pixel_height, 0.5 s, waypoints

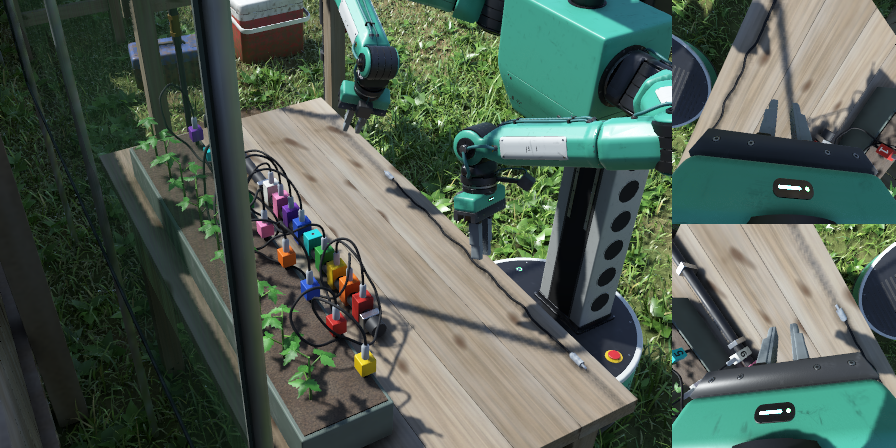R 27 970 1620, -27 92 28, 96 26 6, 19. L 266 978 1168, 6 94 -34, -65 -22 -72, 19. Base. Camera 1123, -1 61 79, 100 1 0

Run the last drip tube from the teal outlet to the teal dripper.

R395157088550468490500 L552307086476527456500 B500500500
